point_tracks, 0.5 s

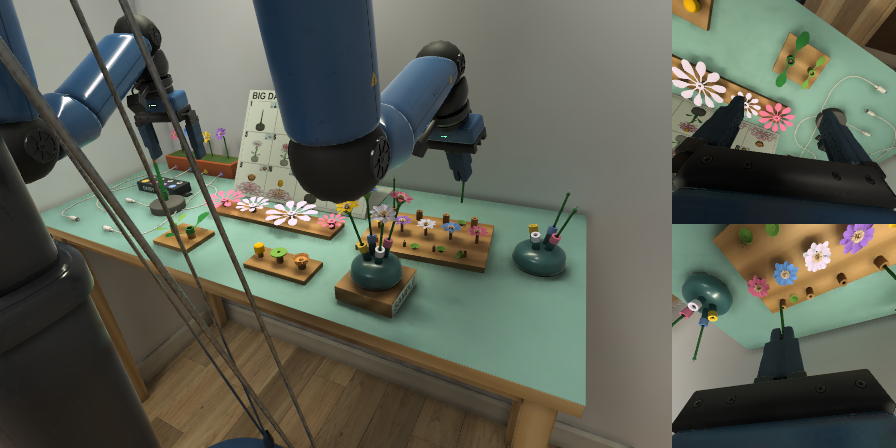R 244 -100 756, 38 64 66, -73 -23 64, 3. L -335 -152 830, 9 82 57, -98 -4 21, 94. Base. Camera 455, -7 -87 -48
0: (449.9, 120.4, 0.677)
1: (467.3, 172.2, 0.749)
2: (456.3, 170.5, 0.763)
10: (156.8, 93.9, 0.762)
11: (152.8, 151.0, 0.842)
12: (200.9, 150.9, 0.818)
base: (0.000, 0.000, 0.000)

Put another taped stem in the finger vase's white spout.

0: (478.1, 127.7, 0.611)
1: (507.8, 176.0, 0.676)
2: (498.1, 173.2, 0.692)
10: (156.7, 93.9, 0.762)
11: (152.7, 151.0, 0.842)
12: (200.8, 150.9, 0.818)
